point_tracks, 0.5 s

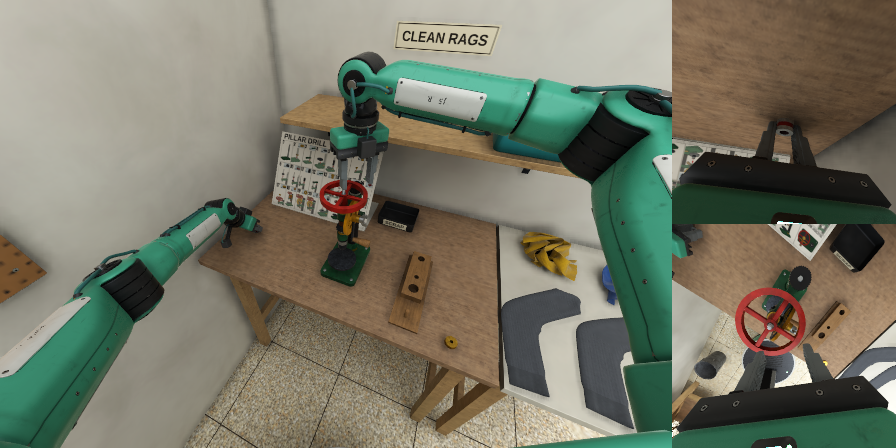R 47 -99 591, 0 74 67, 93 -24 27, 55. L -305 14 987, 24 26 94, -91 -27 30, 23. Head -5 42. Camera 692, 0 -74 -67
0: (358.9, 127.3, 0.510)
1: (340.5, 182.7, 0.581)
2: (370.4, 176.2, 0.601)
10: (236.3, 217.9, 0.875)
11: (250.4, 225.1, 0.993)
12: (259.6, 228.1, 0.980)
head: (-0.085, 0.734)

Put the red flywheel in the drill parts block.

0: (344.5, 137.6, 0.549)
1: (328.3, 187.5, 0.622)
2: (357.7, 182.8, 0.638)
10: (236.3, 217.9, 0.875)
11: (252.8, 225.9, 0.990)
12: (257.1, 227.3, 0.984)
